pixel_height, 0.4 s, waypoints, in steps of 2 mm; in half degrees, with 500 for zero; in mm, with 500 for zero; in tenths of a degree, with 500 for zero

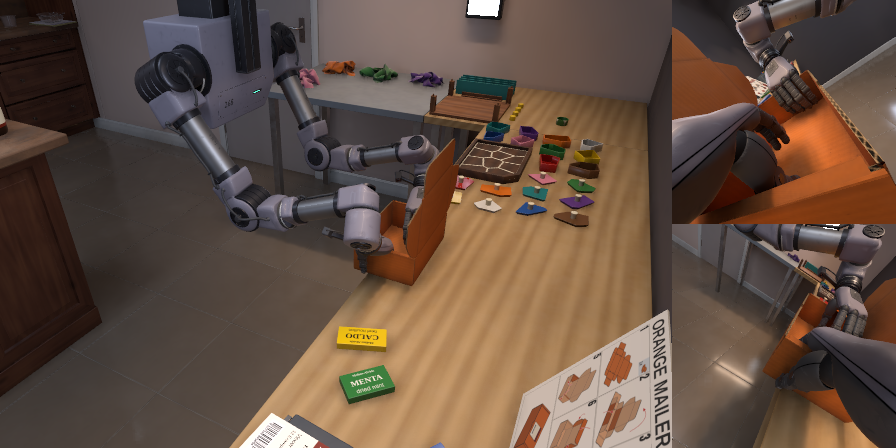R 66 714 982, -9 99 11, 44 -6 90, 9, tips 15 49 124, 23 71 125, 5 74 124, -13 70 121, -34 74 109. L 197 703 1103, -8 94 -32, 27 33 91, 47, tips 15 -16 124, 23 -78 125, 5 -78 125, -14 -78 122, -35 -78 109. Base. Camera 1551, 0 51 86, 100 0 0

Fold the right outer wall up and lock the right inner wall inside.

R366268419498501487492t501512495i500500500m500501500r500500500l499499500 L412239422499500501499t501500501i500500500m500500500r500500500l500500500 B500500500
